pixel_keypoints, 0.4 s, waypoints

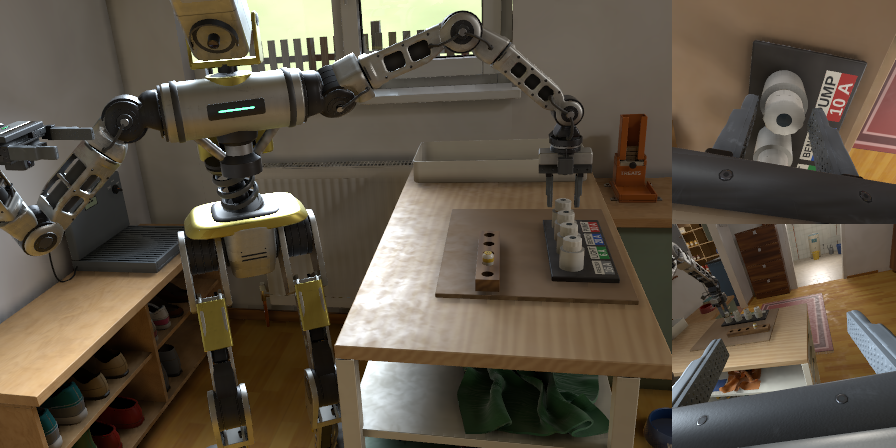R -440 -134 1040, 99 3 -11, -11 38 -92, 110. L 520 -52 1442, 9 93 36, 95 2 -30, 47. Base. Camera 599, -9 -93 -36

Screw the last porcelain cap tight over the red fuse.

R167377500 L727389501735465503714464498 B500500500
